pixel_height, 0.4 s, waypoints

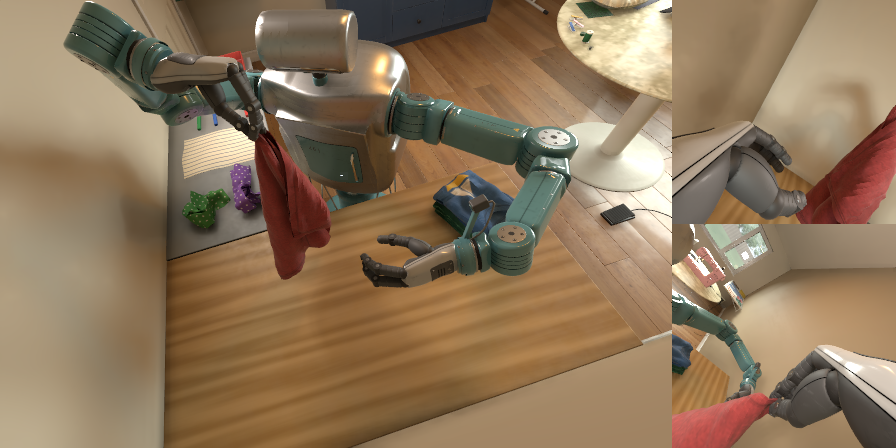R -158 308 382, 43 84 -34, 88 -47 -5, 0, tips 14 38 124, 21 50 126, 4 45 124. L 13 525 282, -79 28 55, 59 9 80, 37, tips 15 -21 124, 21 -73 126, 4 -73 125. Base. Camera 818, -10 83 55, 99 12 0

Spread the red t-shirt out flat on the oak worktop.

R259119510500485500500t506538478i496474485m501489493 L371246302494528495500t500500500i500499499m501499499 B500500500
